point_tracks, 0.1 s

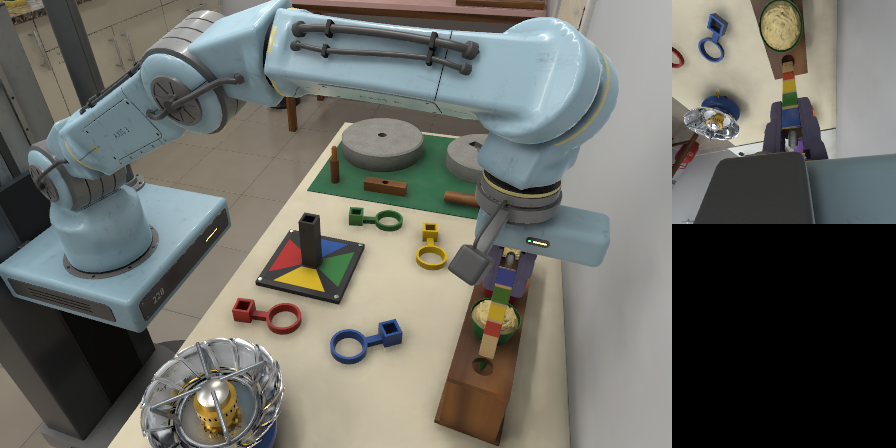R 160 53 470, 3 80 60, 91 22 -34, 14. Base. Camera 568, -3 -79 -61
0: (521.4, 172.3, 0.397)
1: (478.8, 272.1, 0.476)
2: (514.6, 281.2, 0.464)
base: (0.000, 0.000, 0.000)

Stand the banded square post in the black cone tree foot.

0: (508.4, 133.2, 0.392)
1: (475.1, 242.3, 0.468)
2: (495.9, 247.3, 0.461)
